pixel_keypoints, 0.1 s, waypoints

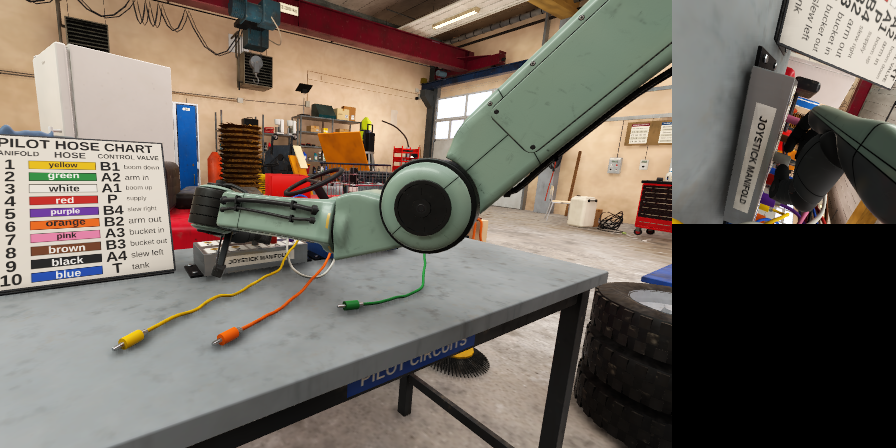R -185 30 796, 50 25 83, -81 -19 55, 12, tips 22 34 129, 23 78 130, 8 52 87, -14 48 78. Camera 1100, 4 -98 -18

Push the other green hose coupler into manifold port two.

R381497497424519500417515495t500500500i500500500m500500503r500500502
